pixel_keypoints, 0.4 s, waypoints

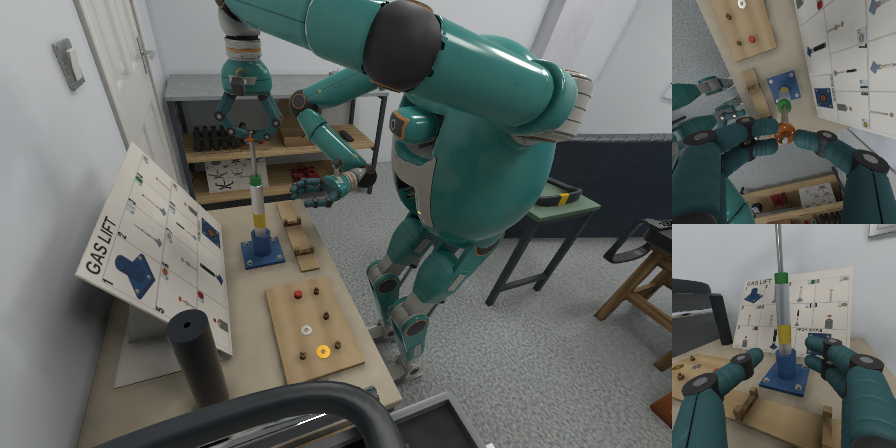R -89 -68 803, -76 33 -56, -65 -49 59, 45, tips 0 -31 145, 12 31 147, -12 31 147. L -170 -172 623, -7 80 60, -100 -6 -4, 14, tips 0 18 130, 12 -13 131, -12 -13 131. Base. Camera 559, 7 -80 -60

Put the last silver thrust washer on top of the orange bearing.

R500442500474469497457451503t500500500i500500500m500500500 L410272494402368494428371495t500508500i500489500m500489500 B500499500
